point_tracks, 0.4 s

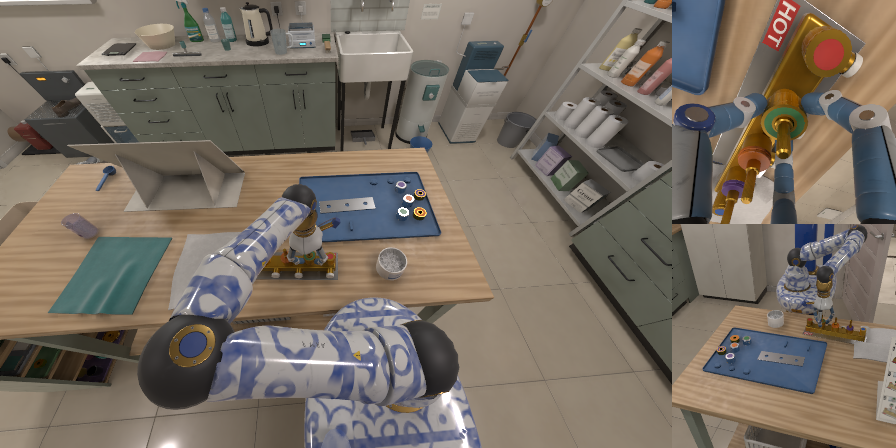R -79 97 723, 0 58 82, -3 81 -58, 35, tips 0 -25 146, 22 13 146, -22 12 146. Base. Head -4 54. Camera 1588, 0 -59 -81
0: (304.4, 233.6, 0.625)
1: (309.4, 247.4, 0.739)
2: (307.7, 263.7, 0.707)
3: (0.000, -0.025, 0.146)
4: (0.022, 0.013, 0.146)
5: (-0.022, 0.012, 0.146)
base: (0.000, 0.000, 0.000)
head: (-0.070, 0.943)

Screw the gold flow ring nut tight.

0: (303.8, 233.7, 0.626)
1: (308.7, 247.6, 0.739)
2: (307.4, 263.6, 0.708)
3: (0.000, -0.026, 0.146)
4: (0.023, 0.013, 0.146)
5: (-0.022, 0.013, 0.145)
